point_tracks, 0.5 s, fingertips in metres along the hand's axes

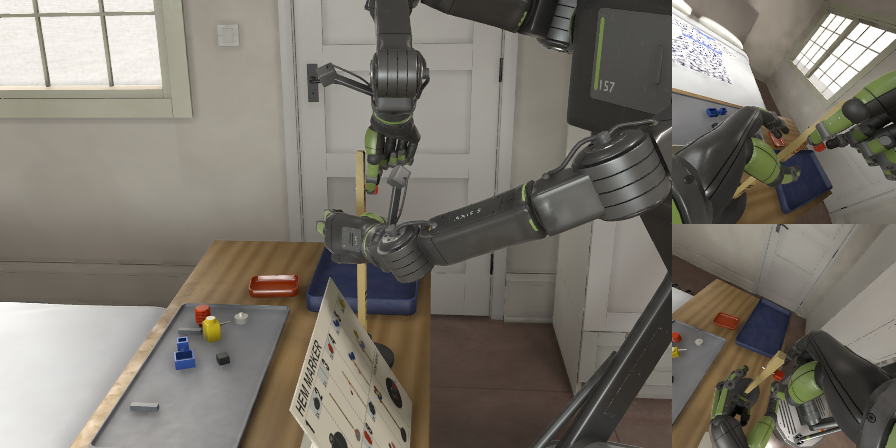R 60 -69 1249, -17 91 37, 24 -33 91, 16, tips 15 25 124, 15 69 126, 7 44 74, -10 40 66, -21 39 59. L 36 -6 1267, 21 -13 97, 98 5 -21, 53, tips 15 -12 124, 24 -81 126, 6 -81 125, -10 -40 65, -21 -39 59. Base. Camera 712, -3 -93 -35
0: (387.3, 107.7, 1.204)
1: (370.5, 183.4, 1.232)
2: (374.9, 177.0, 1.265)
3 thumb: (0.015, 0.025, 0.124)
4 index: (0.015, 0.069, 0.126)
5 middle: (0.007, 0.044, 0.074)
6 ring: (-0.010, 0.040, 0.066)
7 little: (-0.021, 0.039, 0.059)
10: (342.5, 229.1, 1.150)
11: (379.7, 220.5, 1.259)
12: (335.4, 218.1, 1.274)
13 thumb: (0.015, -0.012, 0.124)
14 index: (0.024, -0.081, 0.126)
15 middle: (0.006, -0.081, 0.125)
16 ring: (-0.010, -0.040, 0.065)
17 little: (-0.021, -0.039, 0.059)
base: (0.000, 0.000, 0.000)

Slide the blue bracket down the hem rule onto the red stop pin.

0: (396.2, 88.6, 1.191)
1: (378.9, 165.6, 1.219)
2: (383.1, 159.6, 1.252)
5 middle: (0.007, 0.043, 0.074)
6 ring: (-0.010, 0.040, 0.065)
7 little: (-0.021, 0.039, 0.060)
10: (342.7, 229.0, 1.150)
11: (380.0, 220.4, 1.259)
12: (335.5, 218.0, 1.274)
13 thumb: (0.015, -0.013, 0.124)
15 middle: (0.007, -0.081, 0.125)
16 ring: (-0.010, -0.040, 0.066)
17 little: (-0.021, -0.039, 0.060)
base: (0.000, 0.000, -0.001)
